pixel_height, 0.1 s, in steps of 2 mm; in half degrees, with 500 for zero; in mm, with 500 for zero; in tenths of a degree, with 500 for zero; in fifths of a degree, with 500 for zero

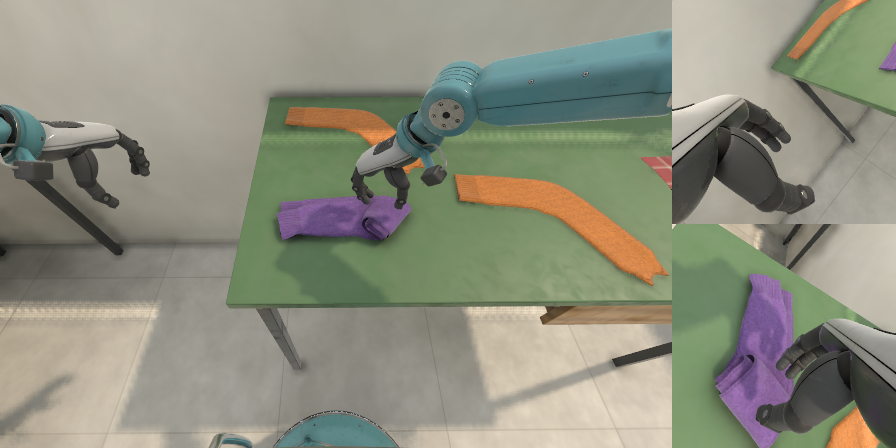R 85 421 358, 20 98 -6, -88 21 43, 45, tips 15 17 124, 21 77 125, 4 77 125. L -339 354 334, 0 100 0, -25 0 -97, 56, tips 15 -11 124, 21 -82 125, 4 -82 125. Base. Head 0 54. Camera 1287, 0 81 58, 100 0 0

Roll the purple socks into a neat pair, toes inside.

R392204433512509525501t500500500i500500500m500500500 L125183467500500500501t500500500i499500500m500500500 B500500500
